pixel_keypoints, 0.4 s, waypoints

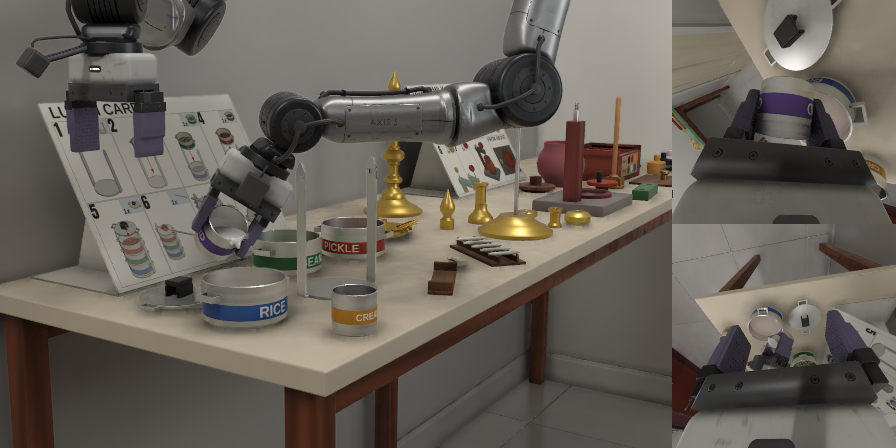R -258 -95 1036, 0 98 18, -85 -10 52, 94. L -151 13 1158, -53 84 7, 83 51 22, 55. Base. Camera 331, 0 -98 -18

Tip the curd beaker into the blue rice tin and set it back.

R276223500 L447414482408536501367488494 B500500500
